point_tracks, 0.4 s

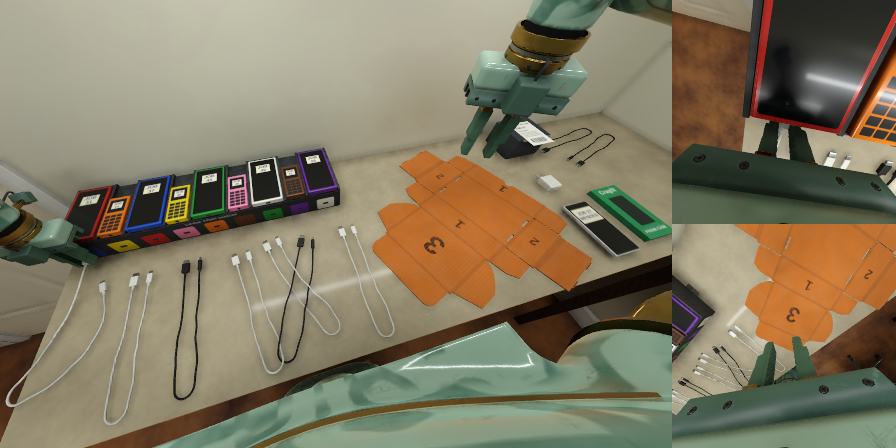R 232 -125 365, 0 56 83, 97 20 -13, 24. L -578 83 514, 0 54 84, 96 -22 15, 15. Base. Camera 1264, 0 -56 -83
0: (531.1, 60.4, 0.265)
1: (463.2, 144.0, 0.367)
2: (491.9, 148.2, 0.362)
10: (21.7, 232.6, 0.413)
11: (91.5, 257.3, 0.516)
12: (74.4, 261.0, 0.511)
base: (0.000, 0.000, 0.000)

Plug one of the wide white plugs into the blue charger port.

0: (529.8, 60.4, 0.266)
1: (462.5, 143.9, 0.368)
2: (491.2, 148.0, 0.363)
10: (23.1, 229.2, 0.417)
11: (90.2, 254.1, 0.520)
12: (77.5, 256.9, 0.516)
